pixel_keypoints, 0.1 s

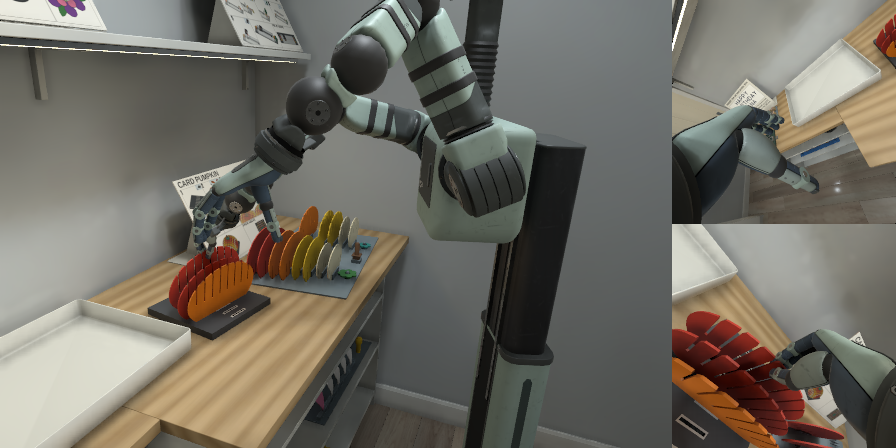R -321 74 1174, -9 89 44, -86 -29 41, 0, tips 12 34 104, 20 44 106, 5 45 105, -8 36 47. L -131 14 651, -4 95 31, 100 5 -1, 81, tips 13 10 103, 18 -89 104, 3 -89 105, -11 -90 102. Base. Camera 607, 4 -95 -31

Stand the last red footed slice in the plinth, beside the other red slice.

R369484503373550503367546503t502515494i498491496m500492496r500500500 L402383500441516500368511500 B500500500
